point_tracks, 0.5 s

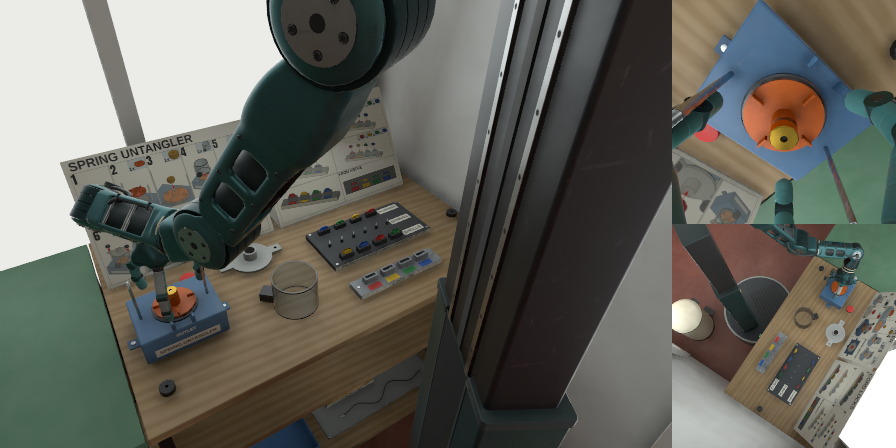R -330 131 914, 0 80 60, -73 41 -55, 113, tips 0 -65 153, 56 32 153, -56 32 153. Base. Camera 759, 0 -80 -60
0: (155.1, 242.0, 0.842)
1: (199.0, 273.0, 0.950)
2: (137.0, 305.9, 0.877)
3: (0.000, -0.065, 0.153)
4: (0.056, 0.032, 0.153)
5: (-0.056, 0.032, 0.153)
base: (0.000, 0.000, 0.000)

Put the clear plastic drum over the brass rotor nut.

0: (152.4, 213.4, 0.806)
1: (196.2, 247.3, 0.919)
2: (135.7, 283.2, 0.837)
3: (0.000, -0.064, 0.153)
5: (-0.055, 0.032, 0.153)
